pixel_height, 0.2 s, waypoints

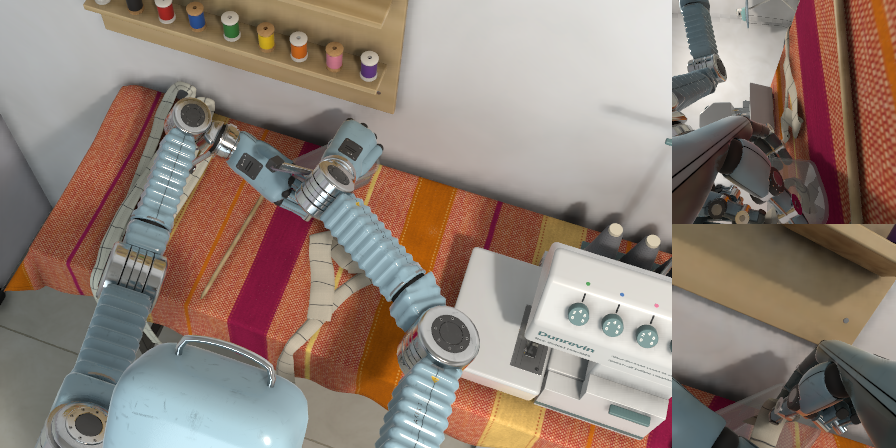R 23 1247 847, -20 96 18, 49 -6 87, 0, tips 18 78 127, 18 93 127, 7 71 68, -10 65 57, -22 63 50. L -37 1286 801, 58 66 49, -63 -2 77, 75, tips 17 -38 128, 25 -127 127, 7 -131 128, -11 -142 123, -27 -127 106. Camera 1330, 1 87 49, 100 -1 0

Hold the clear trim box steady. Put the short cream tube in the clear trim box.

R341156072495500492500t499513495i502490497m501498499r499500500l500500500 L306186044500500500485t500497500i500503500m500504500r500500500l500500500
